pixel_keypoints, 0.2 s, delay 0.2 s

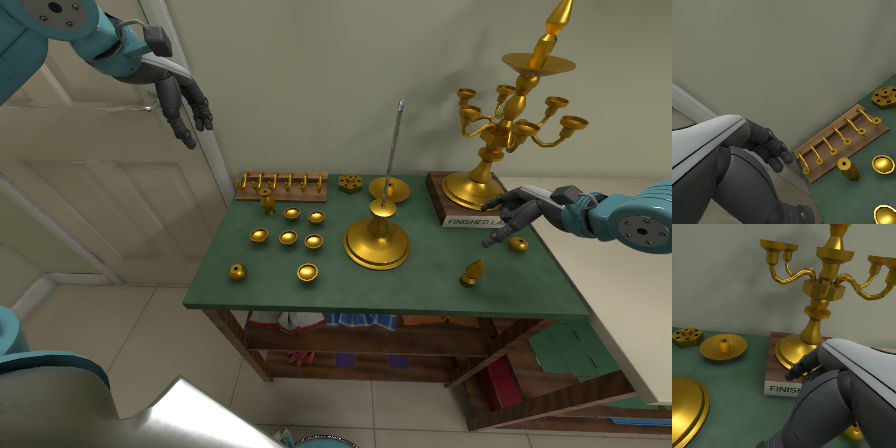R 303 -3 495, -51 44 74, 36 -67 65, 63, tips 15 -6 125, 15 99 125, 6 44 74. L -247 -163 439, 7 69 72, 3 72 -69, 50, tips 15 -14 124, 24 -79 125, 7 -79 125. Base. Camera 489, 0 -69 -72

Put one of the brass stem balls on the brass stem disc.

R756465564686527569684491553t500500500i500500500m500500500 L320240500352376495367347504t500500500i499500500m500500500
